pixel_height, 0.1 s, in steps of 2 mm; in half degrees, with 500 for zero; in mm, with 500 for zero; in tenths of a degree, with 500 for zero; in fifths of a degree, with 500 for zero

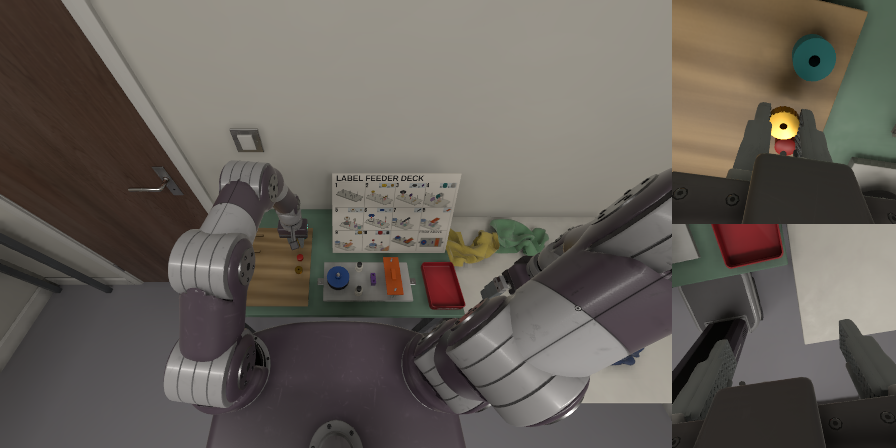R 406 583 201, 0 100 0, 100 0 0, 94. L -142 797 471, 1 100 0, 100 -1 0, 24. Base. Head 0 55. Camera 1693, 0 82 57, 100 0 0

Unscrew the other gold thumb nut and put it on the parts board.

R508294555 L297245438500500500476 B500500500 E500500
